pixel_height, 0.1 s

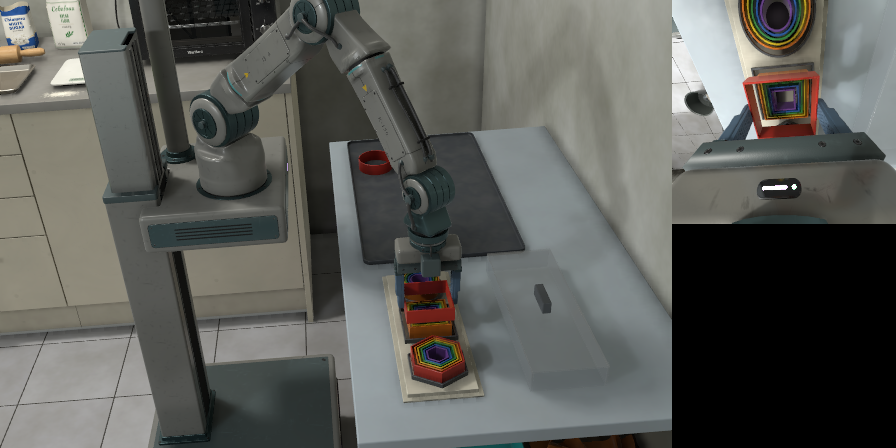R 113 874 1148, -1 100 0, 100 1 5, 85. Base. Camera 949, -3 52 85, 100 6 0

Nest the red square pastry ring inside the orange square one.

R426304060500500500497 B500500500
